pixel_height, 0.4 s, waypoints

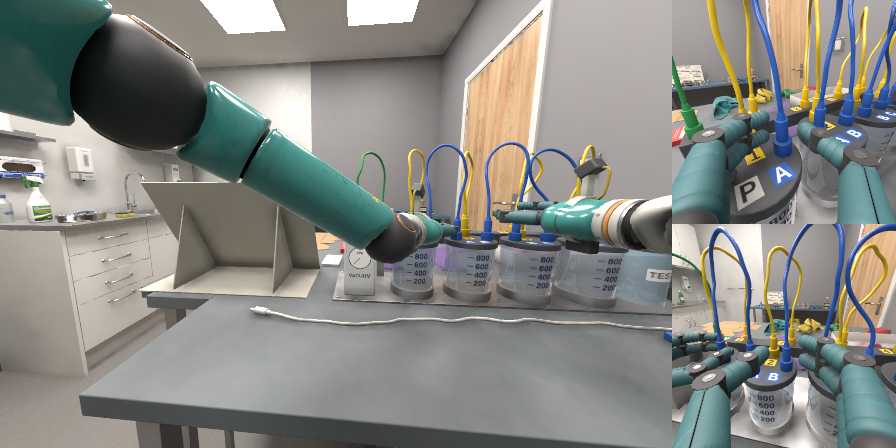R 340 41 436, -8 1 100, 99 -5 9, 31, tips 0 -25 146, 12 24 147, -12 24 147. L 211 74 506, 58 4 81, 81 9 -58, 32, tips 0 25 145, 12 -24 146, -12 -24 146. Base. Camera 243, 0 14 99, 100 0 0

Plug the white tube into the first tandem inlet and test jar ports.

R512213200500500500501t500500500i500500500m500500500 L407225174455495482499t500500500i500500500m500500500 B500500500
